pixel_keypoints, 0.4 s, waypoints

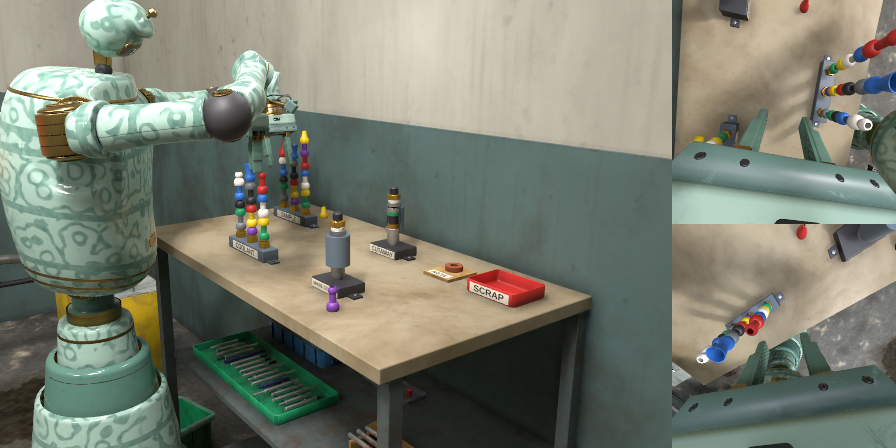R -184 -133 1541, 0 97 25, 28 24 -93, 44. L -147 -164 1769, 17 98 -4, -85 13 -51, 44. Base. Camera 1347, -1 -97 -25

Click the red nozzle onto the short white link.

R437374421435455424441463421 L464370454461441453483437454 B500500500
